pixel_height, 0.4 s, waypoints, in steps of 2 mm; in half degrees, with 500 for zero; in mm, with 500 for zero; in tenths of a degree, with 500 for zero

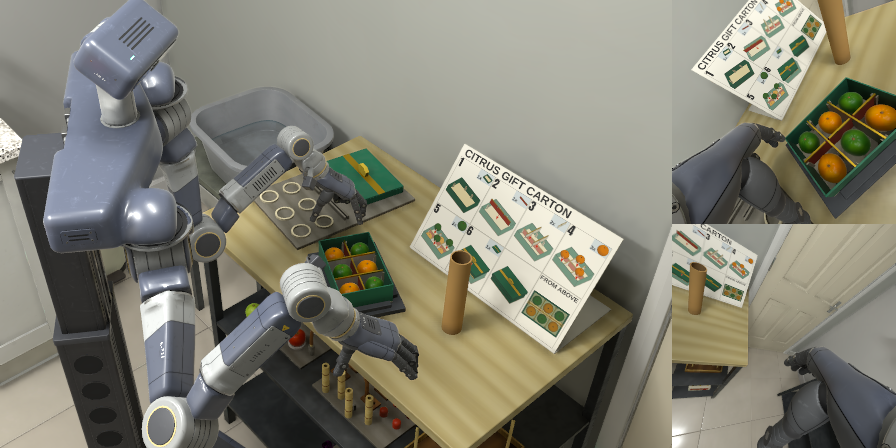R 68 1094 913, 0 100 0, 99 0 15, 96, tips 15 -12 123, 21 106 124, 4 106 125, -13 107 122, -28 104 102. L 8 1318 1564, -9 100 -1, -99 -9 -9, 96, tips 15 10 124, 24 -104 125, 6 -104 125, -9 -40 66, -21 -39 59. Base. Camera 2335, 0 65 76, 100 0 0

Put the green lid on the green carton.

R373365621500500500500 L344197506500488498463t500477501i500522501m500521500r500500500l500500501 B500500500
